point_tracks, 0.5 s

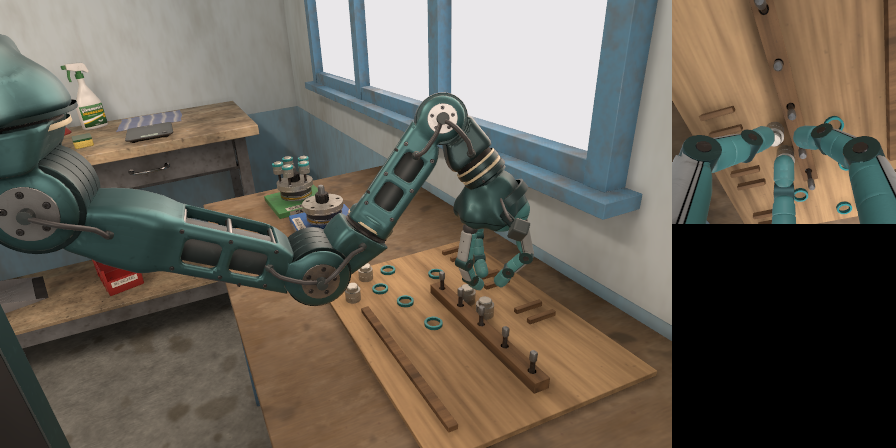R 223 76 699, 9 90 43, -90 -11 42, 21, tips 0 -19 152, 16 9 153, -16 9 152. Base. Camera 498, -10 -90 -43
0: (489.8, 199.9, 0.647)
1: (500.1, 276.4, 0.690)
2: (471.8, 272.1, 0.707)
3: (0.000, -0.019, 0.152)
4: (0.016, 0.009, 0.153)
5: (-0.016, 0.009, 0.152)
base: (0.000, 0.000, 0.000)

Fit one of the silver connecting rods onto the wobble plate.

0: (538.2, 239.8, 0.558)
1: (547.3, 326.6, 0.598)
2: (514.2, 317.3, 0.621)
5: (-0.017, 0.009, 0.153)
